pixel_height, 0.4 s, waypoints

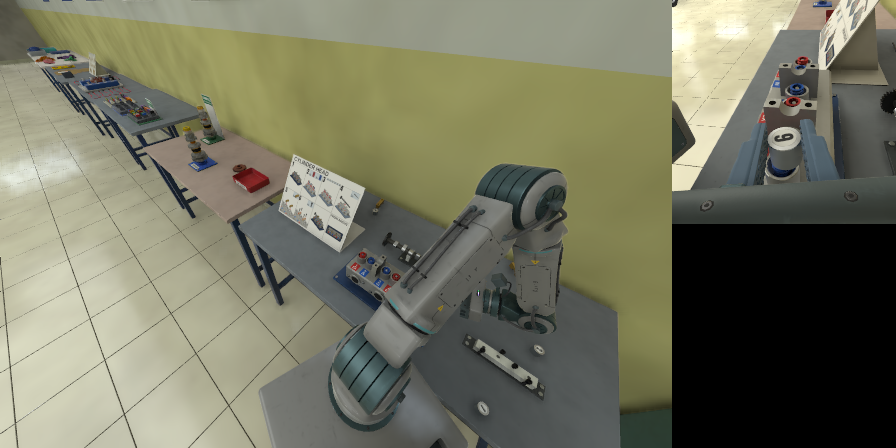R 290 594 338, -82 30 49, 50 -3 86, 27. Base. Head -29 45. Camera 778, 0 70 71, 100 0 0

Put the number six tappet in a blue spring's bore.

R429287176502521508474 B500500500
